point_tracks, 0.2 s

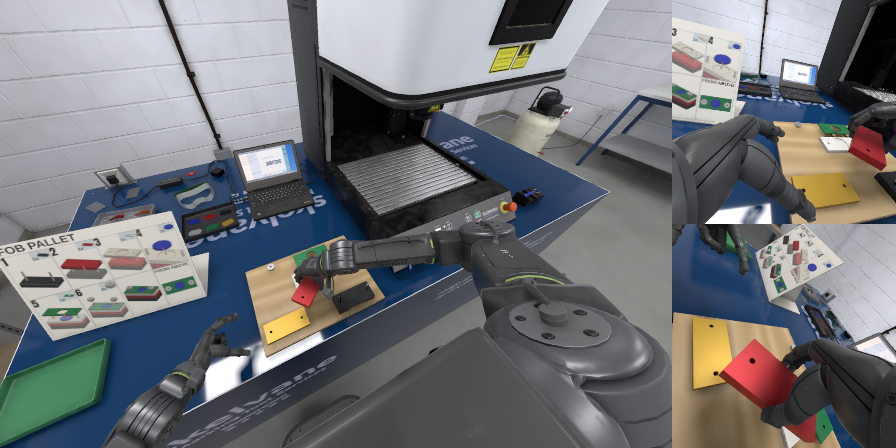R -76 178 671, -1 68 73, -92 -30 27, 53, tips 13 7 105, 20 72 105, 6 72 105, -8 36 47, -19 35 42. L -240 274 557, 65 9 75, 56 61 -56, 81, tips 13 11 103, 20 -89 104, 5 -89 105, -9 -34 56, -18 -32 50. Base. Head -26 47. Camera 722, 0 -68 -73
0: (306.1, 260.2, 0.583)
1: (320.6, 287.1, 0.661)
2: (299.0, 278.2, 0.680)
3: (0.013, 0.007, 0.105)
4: (0.020, 0.072, 0.105)
5: (0.006, 0.072, 0.105)
6: (-0.008, 0.036, 0.047)
7: (-0.019, 0.035, 0.042)
10: (182.4, 349.2, 0.467)
11: (245.4, 352.1, 0.529)
12: (232.5, 316.3, 0.586)
13: (0.013, 0.011, 0.103)
14: (0.020, -0.089, 0.104)
15: (0.005, -0.089, 0.105)
16: (-0.009, -0.034, 0.056)
17: (-0.018, -0.032, 0.050)
base: (0.000, 0.000, 0.000)
head: (-0.453, 0.821)

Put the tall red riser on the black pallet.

0: (318.0, 259.8, 0.580)
1: (328.2, 287.5, 0.656)
2: (312.7, 277.5, 0.679)
3: (0.014, 0.029, 0.102)
4: (0.019, 0.060, 0.104)
5: (0.005, 0.063, 0.104)
7: (-0.018, 0.035, 0.042)
10: (182.4, 349.3, 0.467)
11: (245.4, 352.2, 0.529)
12: (232.4, 316.3, 0.586)
13: (0.013, 0.010, 0.103)
17: (-0.017, -0.032, 0.051)
